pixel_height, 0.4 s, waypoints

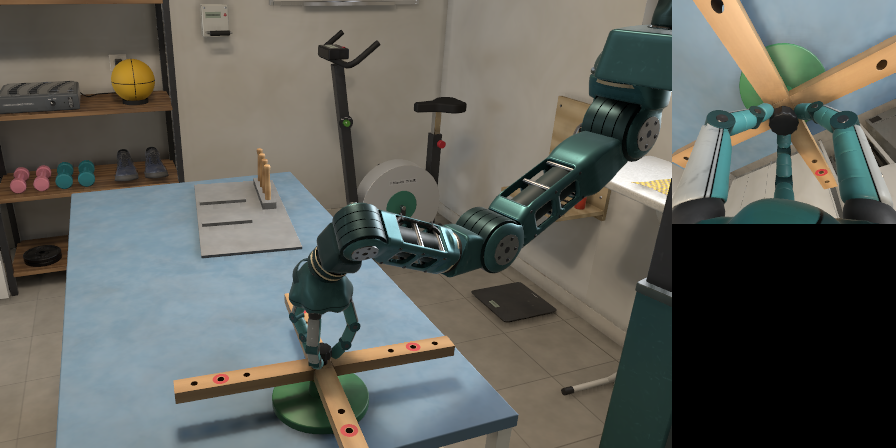R -15 574 811, 0 100 -1, 74 0 -68, 28, tips 0 -23 152, 20 11 152, -19 11 152. Base. Camera 673, 1 40 92, 100 -2 0

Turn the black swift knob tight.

R320351099501536500485t500514494i484491492m515491492 B500500500
